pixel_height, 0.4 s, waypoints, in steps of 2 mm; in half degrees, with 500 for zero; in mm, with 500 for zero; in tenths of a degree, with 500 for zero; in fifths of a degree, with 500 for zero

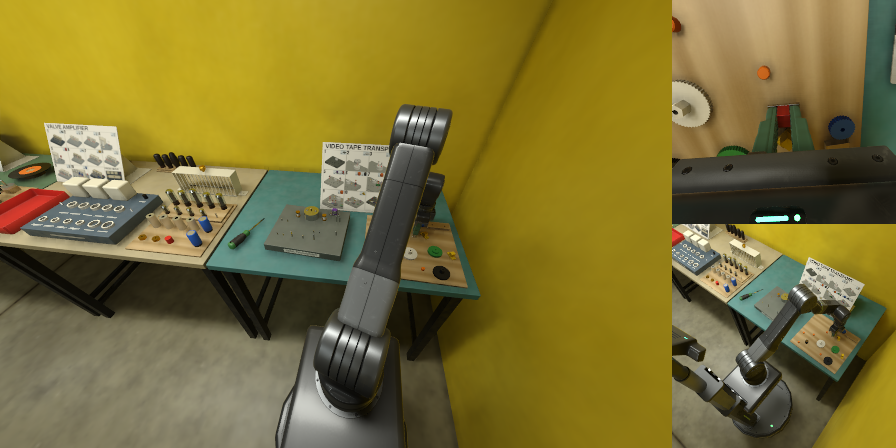R 328 653 649, 0 100 0, 26 0 97, 13. Base. Head 8 43. Camera 1527, 0 69 72, 100 0 0

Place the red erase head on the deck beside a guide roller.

R414225448500504500487 B500500500
